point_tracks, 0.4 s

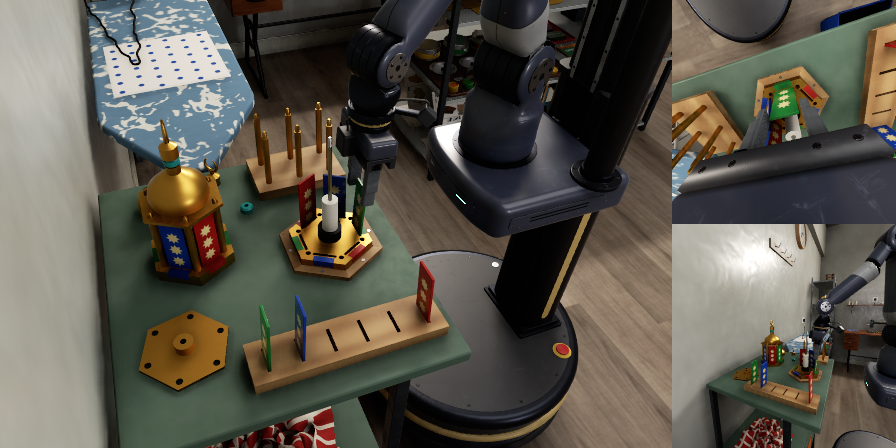R 40 -58 899, -7 75 66, 35 64 -68, 46. Base. Camera 683, 0 -73 -68
0: (368.3, 122.5, 0.820)
1: (352.2, 175.0, 0.922)
2: (367.8, 199.4, 0.877)
base: (0.000, 0.000, 0.000)

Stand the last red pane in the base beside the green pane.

0: (374.8, 109.0, 0.789)
1: (357.3, 164.9, 0.891)
2: (373.8, 189.7, 0.846)
